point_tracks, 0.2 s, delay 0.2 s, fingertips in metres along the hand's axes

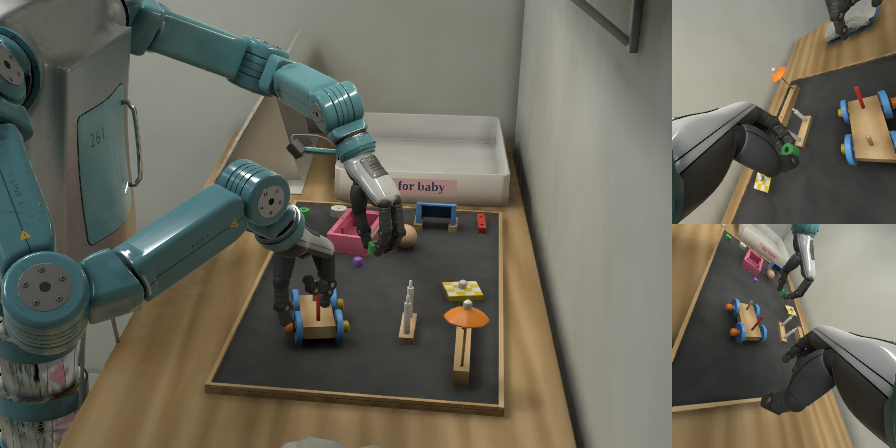R -41 111 1506, -1 93 37, 68 -26 68, 39, tips 15 9 124, 15 84 126, 6 44 74. L 60 30 1740, 0 93 37, -68 -27 68, 15, tips 15 -32 124, 24 -62 125, 6 -62 126. Base. Camera 791, 1 -93 -37
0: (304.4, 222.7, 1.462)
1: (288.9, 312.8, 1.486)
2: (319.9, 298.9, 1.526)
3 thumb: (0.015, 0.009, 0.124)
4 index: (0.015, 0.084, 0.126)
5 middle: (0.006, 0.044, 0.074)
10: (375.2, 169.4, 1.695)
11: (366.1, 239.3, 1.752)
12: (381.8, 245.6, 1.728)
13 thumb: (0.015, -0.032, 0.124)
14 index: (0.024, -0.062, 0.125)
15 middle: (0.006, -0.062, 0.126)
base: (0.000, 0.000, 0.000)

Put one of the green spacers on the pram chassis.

0: (304.6, 223.0, 1.462)
1: (289.1, 313.0, 1.486)
2: (320.1, 299.1, 1.526)
3 thumb: (0.015, 0.009, 0.125)
5 middle: (0.006, 0.044, 0.075)
10: (335.4, 173.8, 1.617)
11: (331.3, 247.8, 1.670)
12: (337.7, 252.7, 1.653)
13 thumb: (0.016, -0.043, 0.121)
14 index: (0.023, -0.059, 0.124)
15 middle: (0.006, -0.055, 0.123)
